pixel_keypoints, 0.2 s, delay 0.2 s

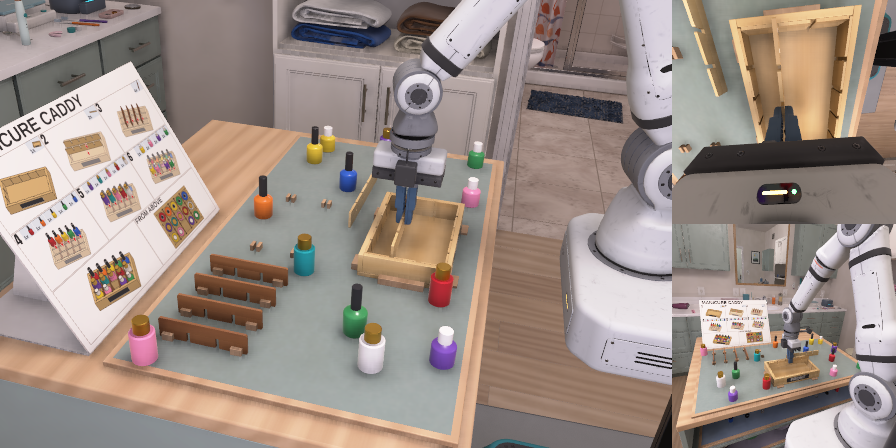R 114 -15 1105, -3 85 53, 96 16 -21, 3. Base. Camera 601, 4 -87 -50

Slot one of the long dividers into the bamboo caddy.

R573395509561492505572494506 B500500500
